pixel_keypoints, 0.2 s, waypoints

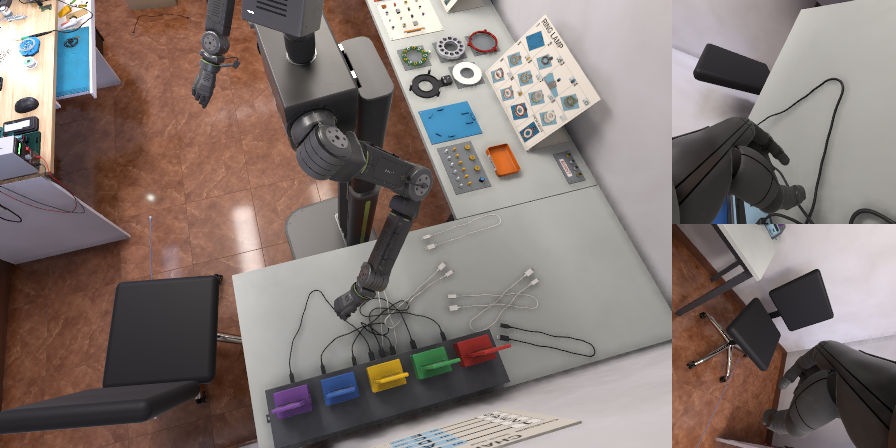R -453 -425 1327, -42 30 85, -11 92 -38, 15, tips 13 20 105, 13 59 105, 6 37 62, -8 34 55, -18 33 50. L 35 283 1231, 14 65 75, 97 -25 4, 15, tips 13 -20 105, 13 -59 105, 5 -36 62, -8 -34 55, -18 -33 50. Base. Camera 2103, -1 -38 -93

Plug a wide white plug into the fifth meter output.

R374284500371310500368322500t500500499i500500500m500500499r500500500l500500499 L520584506528600517515606516t500500500i500500500m500500500r500500500l500500499 B500500500
